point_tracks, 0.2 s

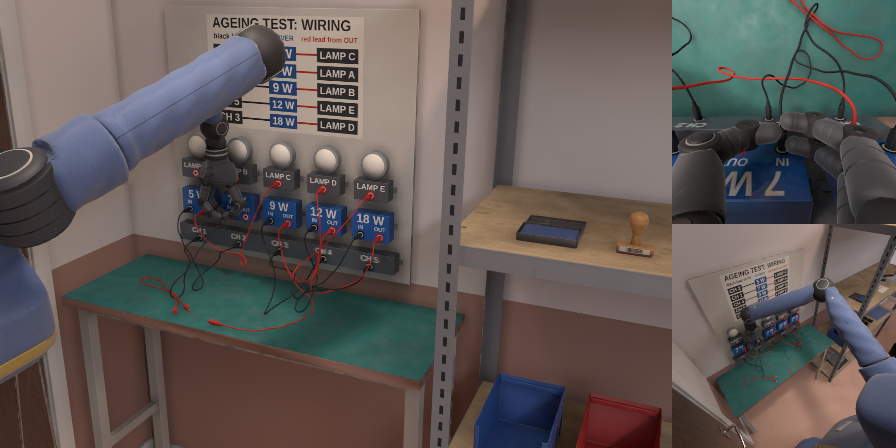R -316 -17 2014, 3 92 38, -87 -16 46, 0, tips 0 -14 159, 15 5 159, -15 12 161. Base. Camera 817, 0 -95 -32
0: (218.6, 176.4, 1.968)
1: (225.5, 217.5, 2.009)
2: (219.7, 216.3, 2.018)
3: (0.000, -0.014, 0.159)
4: (0.015, 0.005, 0.159)
5: (-0.015, 0.012, 0.161)
base: (0.000, 0.000, 0.000)

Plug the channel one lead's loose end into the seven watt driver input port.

0: (219.0, 176.2, 1.970)
1: (228.7, 217.9, 2.005)
2: (217.2, 215.6, 2.024)
3: (0.000, -0.024, 0.160)
4: (0.015, 0.022, 0.160)
5: (-0.015, 0.022, 0.161)
